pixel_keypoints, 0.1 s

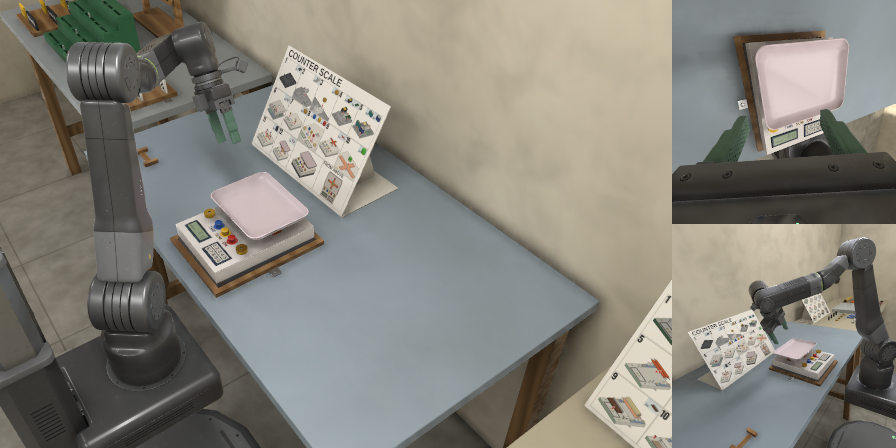R -253 -202 1507, 28 91 30, 52 12 -84, 80. Base. Camera 1050, -1 -76 -65

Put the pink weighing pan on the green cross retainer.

done
